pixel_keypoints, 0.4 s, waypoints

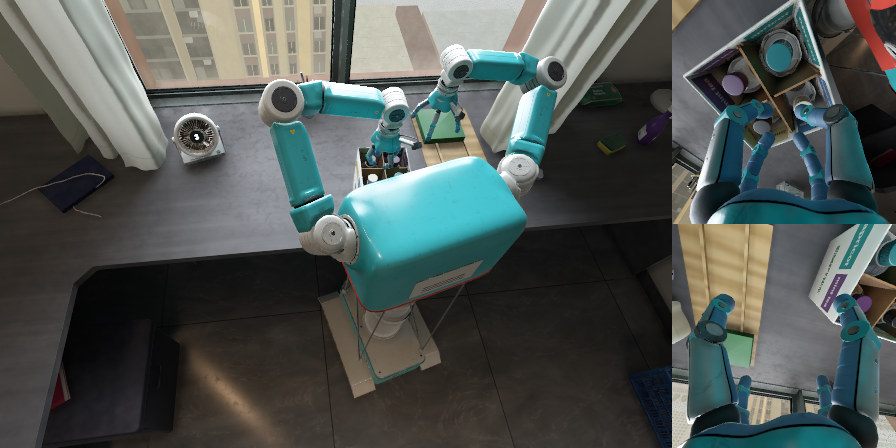R 310 -318 1182, -3 50 87, -91 -36 18, 126, tips 0 -71 123, 71 0 123, 0 71 123, -71 0 123. L 139 -194 1145, -3 50 87, 36 82 -45, 36, tips 0 25 123, 25 0 124, 0 -25 123, -25 0 123. Base. Camera 1930, 4 -50 -87

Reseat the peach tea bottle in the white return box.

R608301500i501500499m500500500r500500500 L544368489544417494532404485t500500500i499500500m500500500r499500501 B500500500
